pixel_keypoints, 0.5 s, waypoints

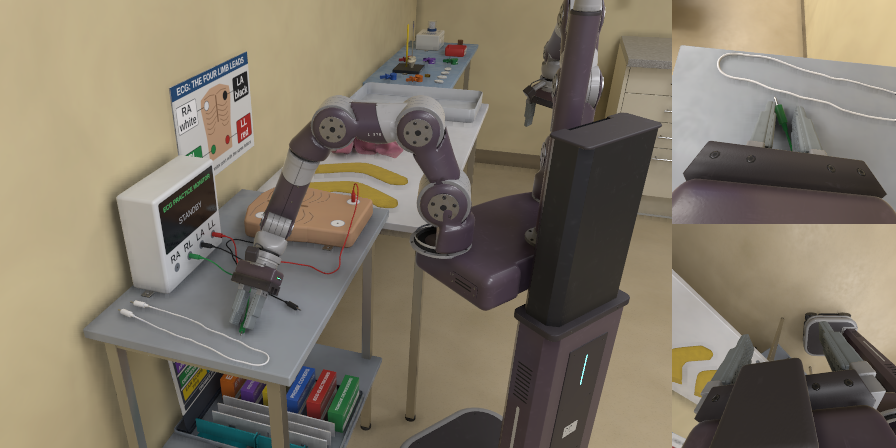R 605 -282 1779, 3 81 58, 67 41 -62, 94. L -198 205 1293, -31 93 -22, -89 -21 40, 26. Base. Camera 805, -1 -88 -47

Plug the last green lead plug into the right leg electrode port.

R713296500 L425564500400641498412647502 B500500500
